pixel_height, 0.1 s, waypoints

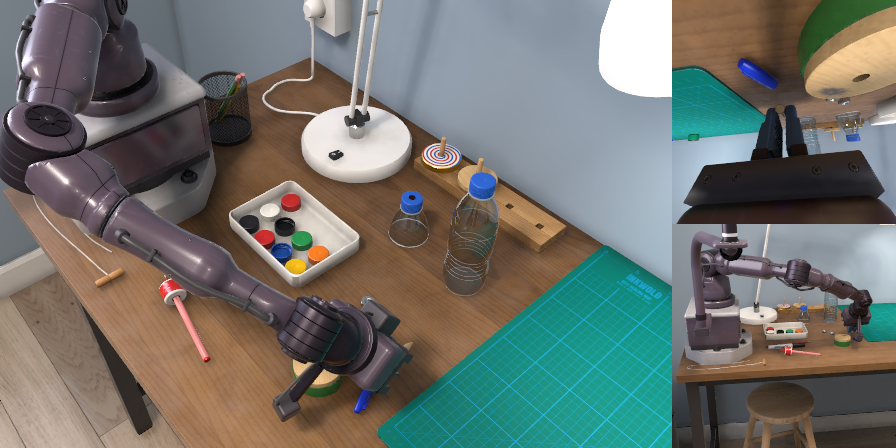R 58 650 440, 46 80 38, -67 2 75, 9. Camera 691, 0 70 71, 100 0 0

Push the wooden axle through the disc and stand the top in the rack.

R373340065475483512491
